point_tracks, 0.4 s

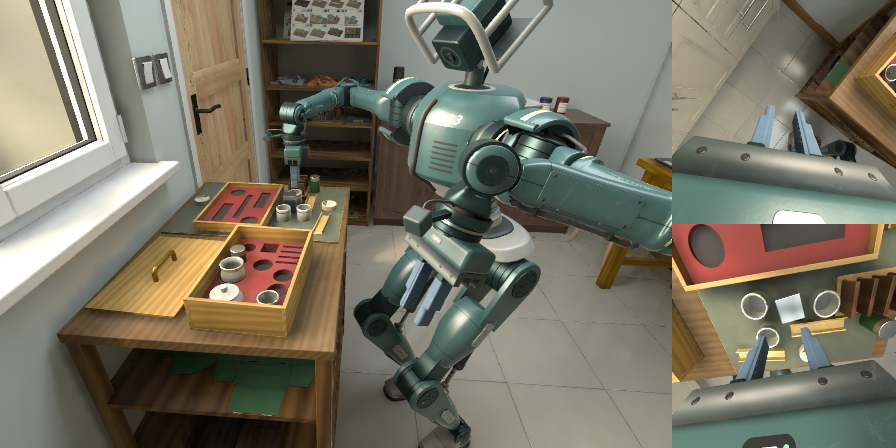R -128 -138 1178, -1 87 49, 1 -49 87, 46. L 111 116 508, -33 88 34, -37 -45 81, 26. Base. Camera 578, 1 -87 -49
0: (293.0, 142.6, 1.119)
1: (293.6, 183.6, 1.149)
2: (295.7, 175.6, 1.206)
10: (454.0, 230.8, 0.467)
11: (406.9, 296.8, 0.527)
12: (425.3, 318.4, 0.489)
base: (0.000, 0.000, 0.000)

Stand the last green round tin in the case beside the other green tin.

0: (304.0, 135.5, 1.203)
1: (305.6, 173.9, 1.233)
2: (304.4, 166.9, 1.290)
10: (453.9, 230.8, 0.467)
11: (406.9, 296.9, 0.527)
12: (425.3, 318.4, 0.489)
